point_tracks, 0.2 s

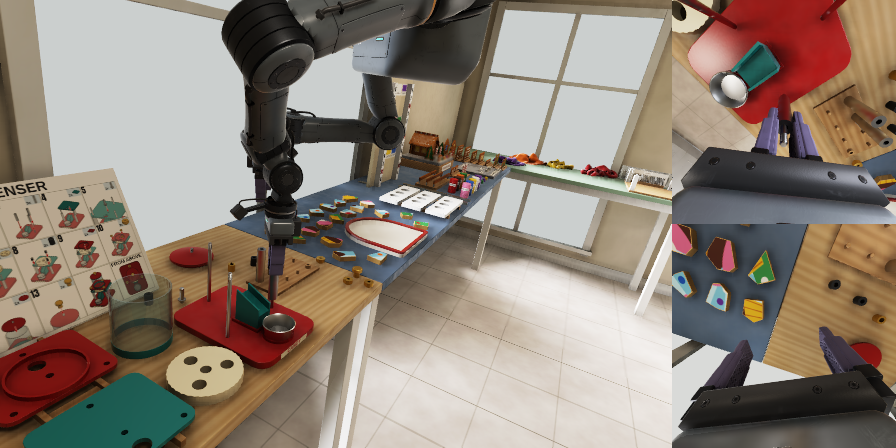R -220 -97 1282, -7 91 42, -1 42 -91, 94. L -133 94 929, -12 93 35, -26 -37 89, 20. Base. Camera 550, 12 -93 -35
0: (262.5, 152.4, 1.232)
1: (265.6, 184.7, 1.334)
2: (259.4, 197.8, 1.231)
10: (278.5, 214.5, 0.887)
11: (273.3, 261.6, 0.946)
12: (275.6, 269.8, 0.911)
base: (0.000, 0.000, 0.000)

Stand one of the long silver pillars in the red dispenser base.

10: (278.0, 222.7, 0.893)
11: (273.0, 270.0, 0.948)
12: (274.7, 276.3, 0.922)
